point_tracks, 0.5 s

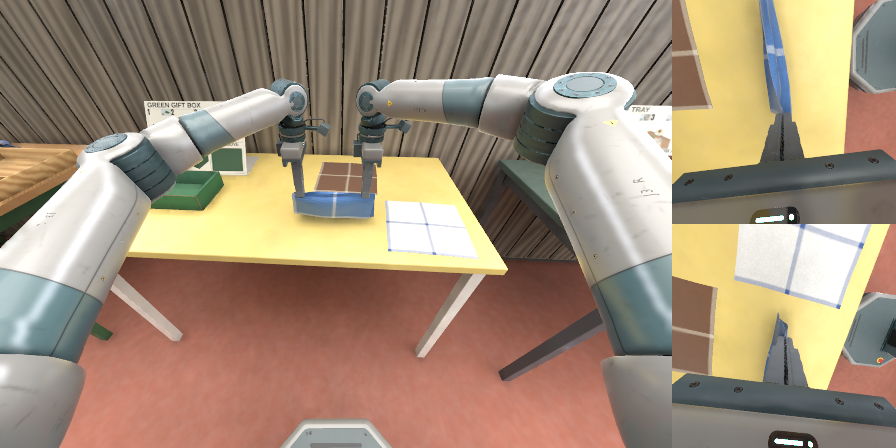R 90 -95 687, 0 75 66, -1 66 -75, 2. L -110 -98 690, 0 75 67, -1 67 -75, 2. Base. Head 0 41. Camera 506, 0 -75 -66
0: (368.3, 154.9, 0.608)
1: (364.1, 190.2, 0.696)
2: (364.7, 194.1, 0.679)
10: (294.7, 154.2, 0.610)
11: (298.9, 193.2, 0.682)
12: (299.8, 189.2, 0.699)
base: (0.000, 0.000, 0.000)
head: (-0.002, 0.722)

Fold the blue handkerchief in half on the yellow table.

0: (368.7, 149.9, 0.599)
1: (364.4, 186.4, 0.686)
2: (365.0, 190.1, 0.670)
10: (294.1, 149.3, 0.602)
11: (298.4, 189.4, 0.674)
12: (299.3, 185.7, 0.689)
head: (-0.005, 0.722)
